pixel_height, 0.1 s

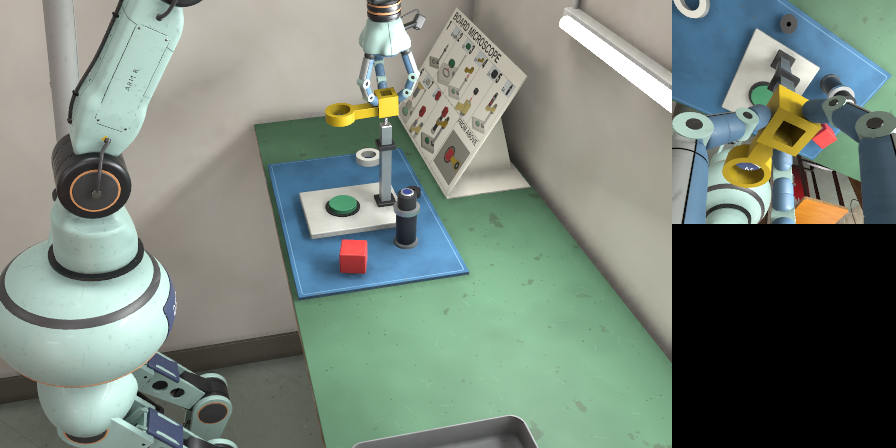R 75 585 1244, 3 100 1, 20 0 -98, 33, tips 0 -20 144, 23 12 145, -24 12 146. Base. Camera 852, -2 58 82, 100 3 0

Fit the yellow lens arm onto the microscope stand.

R385094264498499502485t500512494i466489480m536489478
